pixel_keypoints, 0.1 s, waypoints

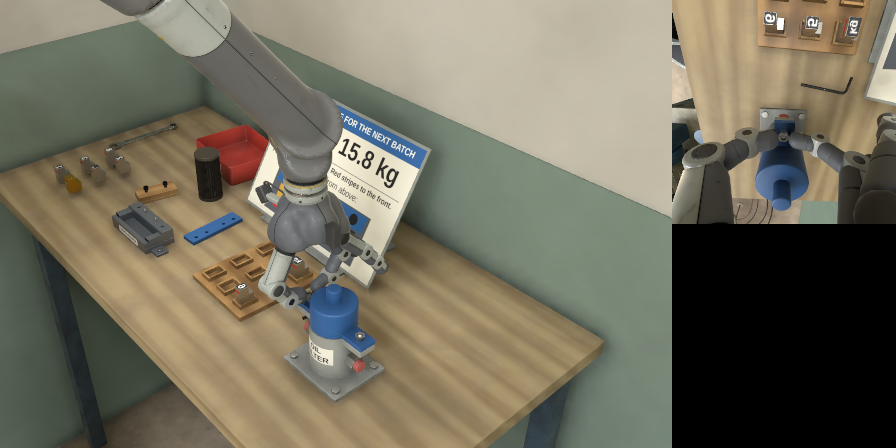R -41 104 1127, 0 83 56, 75 -37 55, 12, tips 0 -19 158, 30 120 161, 0 16 160, -30 120 161. Base. Camera 818, 0 -83 -56

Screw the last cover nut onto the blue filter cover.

R470504500469609501475597499t500507500i500504496m500494500r500504496 B500500500
